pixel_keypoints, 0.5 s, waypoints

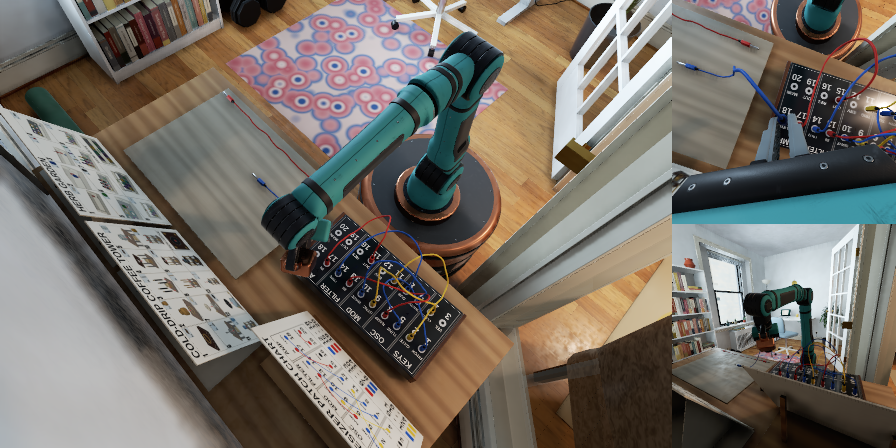R -52 15 999, 16 8 98, 97 18 -18, 12. Base. Camera 1113, 6 -44 -89

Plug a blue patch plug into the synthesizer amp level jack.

R468545569476531559482535563 B500501500
